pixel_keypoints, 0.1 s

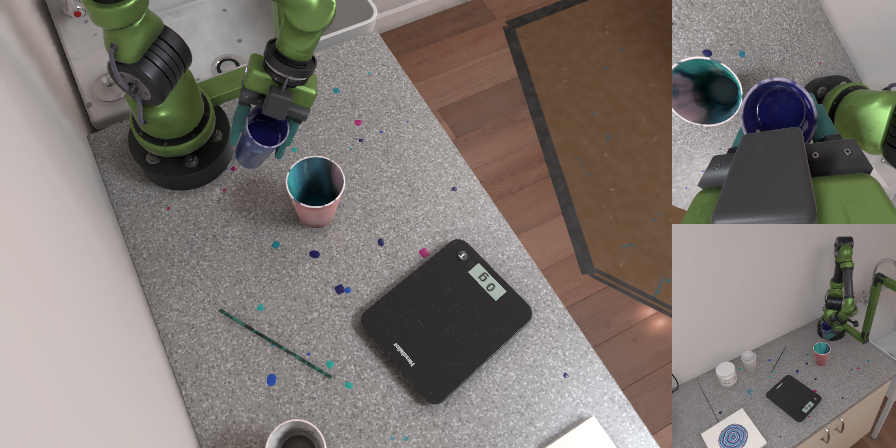R -114 -123 815, -38 64 67, -92 -25 -29, 58. Camera 829, 2 -42 -91

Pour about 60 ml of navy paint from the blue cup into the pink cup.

R453278498446387497399363496
